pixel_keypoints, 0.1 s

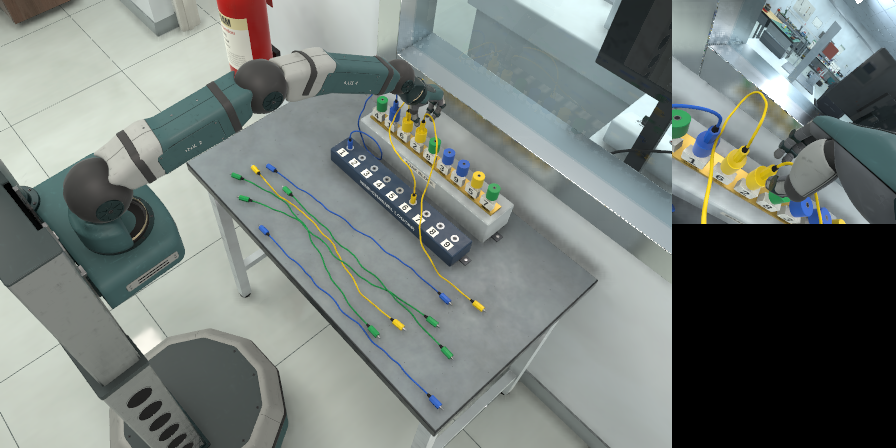R 223 -269 1539, 1 56 83, 83 -46 30, 26, tips 15 26 124, 24 67 126, 7 68 126. Base. Camera 2125, -1 -57 -82

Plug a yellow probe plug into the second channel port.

R593280491581339492593330490t500500500i500499500m500499500 B500500500
